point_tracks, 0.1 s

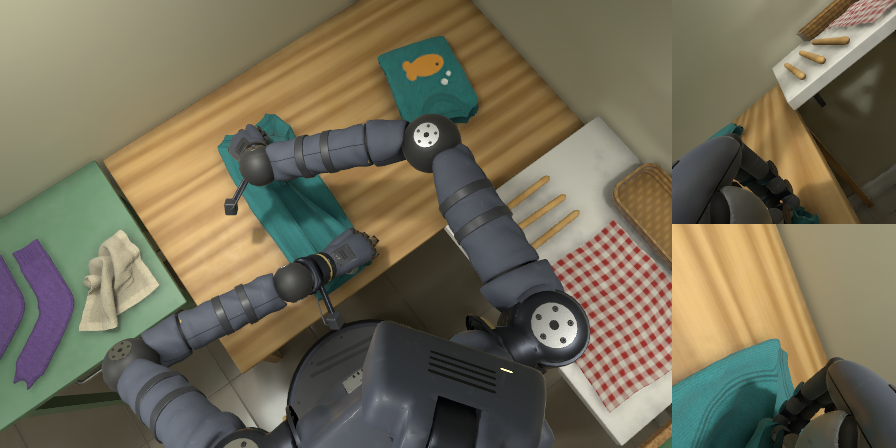R -163 -145 1209, 33 3 94, -78 -56 29, 0, tips 15 48 120, 17 58 125, 3 55 123, -13 52 122, -28 55 110. L 66 70 1177, 28 6 96, -78 59 19, 0, tips 12 -48 121, 20 -54 126, 2 -57 126, -13 -48 122, -27 -50 110. Base. Camera 1990, 0 -26 -96
0: (233.1, 148.3, 1.096)
1: (264.0, 159.3, 1.206)
2: (257.3, 154.5, 1.212)
3: (0.015, 0.048, 0.120)
4: (0.017, 0.058, 0.125)
5: (0.003, 0.055, 0.123)
6: (-0.013, 0.052, 0.122)
7: (-0.028, 0.055, 0.110)
10: (351.6, 255.4, 1.062)
11: (362.0, 258.5, 1.179)
12: (369.4, 253.1, 1.175)
13: (0.012, -0.048, 0.121)
14: (0.020, -0.054, 0.126)
15: (0.002, -0.057, 0.126)
16: (-0.013, -0.048, 0.122)
17: (-0.027, -0.050, 0.110)
base: (0.000, 0.000, 0.000)

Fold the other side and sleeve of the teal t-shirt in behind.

0: (241.4, 140.4, 1.082)
1: (269.4, 154.5, 1.194)
2: (262.9, 149.2, 1.199)
3: (0.020, 0.070, 0.107)
4: (0.020, 0.037, 0.116)
5: (0.004, 0.049, 0.121)
7: (-0.028, 0.054, 0.110)
10: (358.4, 250.7, 1.056)
11: (365.0, 256.4, 1.174)
12: (372.6, 250.9, 1.171)
13: (0.020, -0.074, 0.106)
14: (0.020, -0.033, 0.115)
15: (0.004, -0.043, 0.120)
16: (-0.013, -0.049, 0.122)
